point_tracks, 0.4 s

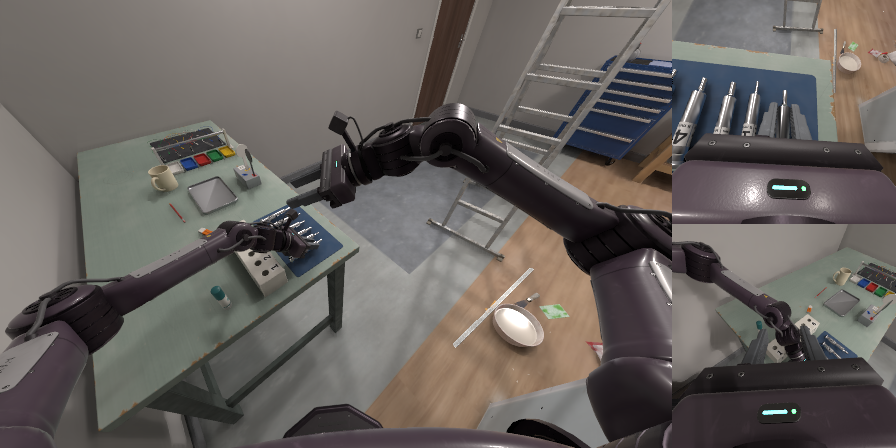R -81 -64 452, -88 27 40, 2 -81 58, 46. L -79 68 773, 58 14 80, 65 52 -56, 18. Camera 628, 0 -70 -71
0: (348.5, 169.6, 0.404)
1: (292.9, 203.7, 0.433)
2: (296.9, 179.8, 0.472)
10: (285.7, 240.1, 0.676)
11: (315.4, 246.0, 0.762)
12: (308.8, 239.7, 0.783)

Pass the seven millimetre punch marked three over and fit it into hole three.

0: (344.3, 164.8, 0.440)
1: (293.5, 199.6, 0.460)
2: (291.6, 174.8, 0.490)
10: (266.2, 225.1, 0.615)
11: (302.0, 231.4, 0.696)
12: (298.4, 229.0, 0.710)
